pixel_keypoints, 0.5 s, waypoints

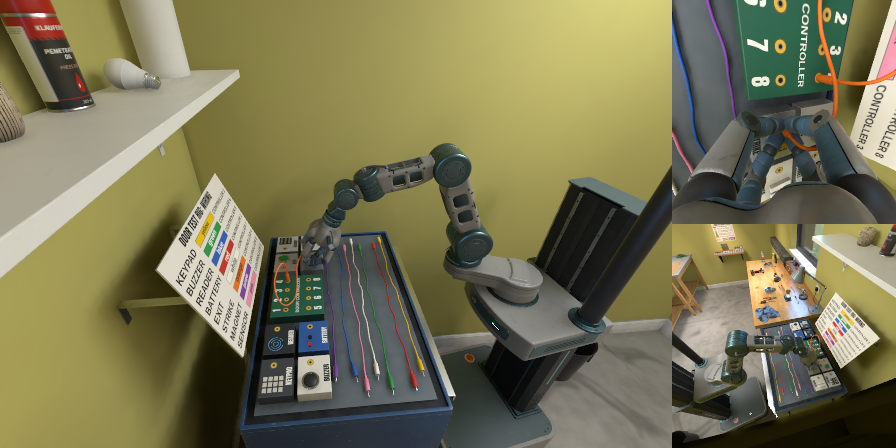R -84 117 993, -43 77 47, -70 -61 37, 4, tips 0 -10 156, 13 0 157, 0 13 158, -11 0 156. Base. Camera 1676, -1 -83 -55

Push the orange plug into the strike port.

R487518512474561513471557510t500528480i459500465m500457463r540500466 B500500500
